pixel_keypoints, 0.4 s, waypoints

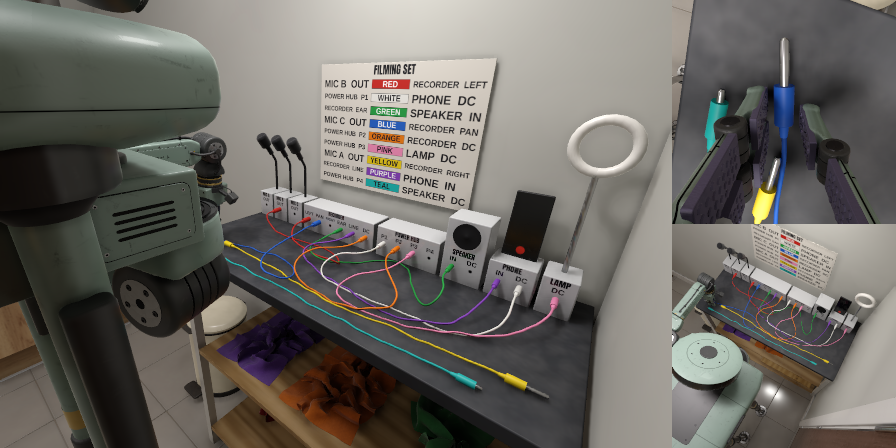R -357 27 935, -12 90 41, 37 -34 87, 22. Base. Camera 1252, 3 -93 -37

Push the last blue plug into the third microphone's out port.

R374455501373515511379512491
